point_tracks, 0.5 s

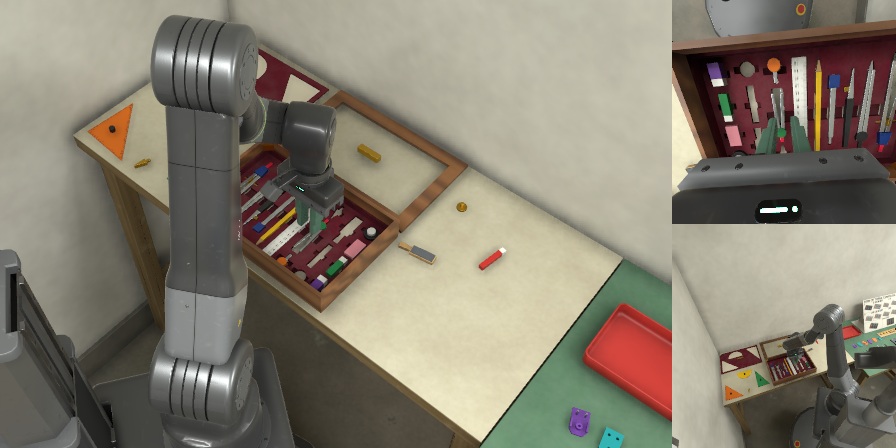R -48 -4 1394, -4 64 76, -76 -51 39, 19. Base. Camera 1148, 0 -61 -79
0: (309.2, 174.0, 1.302)
1: (316.3, 226.6, 1.387)
2: (299.9, 215.4, 1.402)
base: (0.000, 0.000, 0.000)

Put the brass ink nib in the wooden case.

0: (251.9, 140.3, 1.309)
1: (262.2, 194.6, 1.394)
2: (248.3, 182.5, 1.411)
